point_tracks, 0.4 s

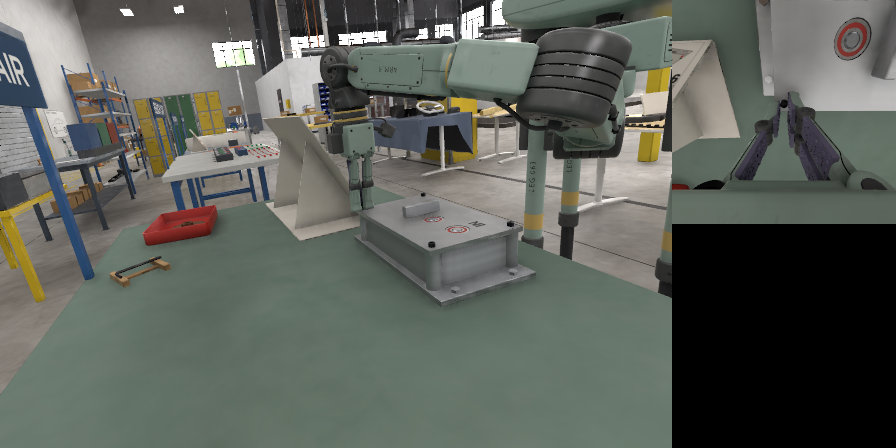R 47 -46 735, 12 94 30, 32 25 -91, 9. Base. Camera 1139, -12 -94 -30
0: (352.0, 138.0, 0.699)
1: (356.0, 198.3, 0.749)
2: (361.6, 201.1, 0.722)
base: (0.000, 0.000, 0.000)

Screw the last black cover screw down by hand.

0: (352.0, 137.9, 0.700)
1: (358.2, 198.3, 0.746)
2: (359.3, 200.7, 0.727)
